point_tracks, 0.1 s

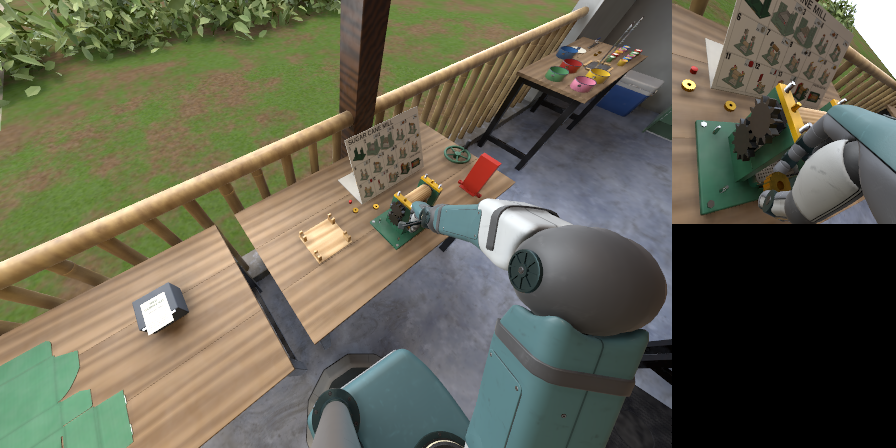R 262 3 803, -1 54 84, 16 -83 53, 9, tips 15 29 124, 16 62 125, 7 44 64. Base. Head 60 57. Camera 1628, 0 -54 -84
0: (421.9, 202.6, 0.702)
1: (410.8, 227.3, 0.795)
2: (410.6, 220.3, 0.811)
3: (0.015, 0.029, 0.124)
4: (0.016, 0.062, 0.125)
5: (0.007, 0.044, 0.064)
base: (0.000, 0.000, 0.000)
head: (1.045, 0.999)

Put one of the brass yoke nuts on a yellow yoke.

0: (426.4, 187.6, 0.682)
1: (414.5, 213.7, 0.778)
2: (414.4, 208.9, 0.788)
3: (0.017, 0.047, 0.119)
4: (0.018, 0.045, 0.118)
5: (0.007, 0.045, 0.063)
head: (1.044, 0.999)
